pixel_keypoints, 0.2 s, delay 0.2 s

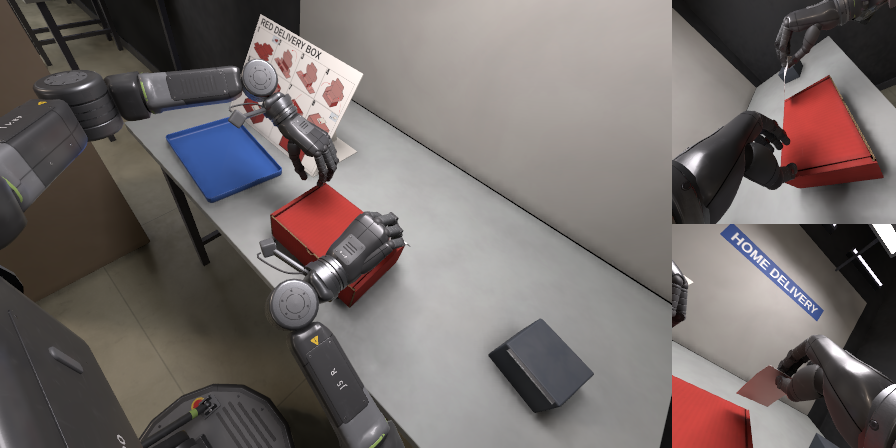R 84 12 575, 55 -7 83, 49 -78 -39, 0, tips 15 43 123, 21 53 125, 5 55 125, -12 50 121, -27 52 109. L -53 -105 714, 7 69 72, -88 -29 37, 29, tips 15 -24 124, 21 -69 125, 4 -69 125, -13 -70 121, -28 -72 110. Base. Camera 635, 11 -62 -78

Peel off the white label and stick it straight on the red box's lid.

R473476554507475547512463548t501509497i499491496m499497498r500500500l500500500 L468358500466425502486434498t500500500i500500500m499499500l500499500 B500500500
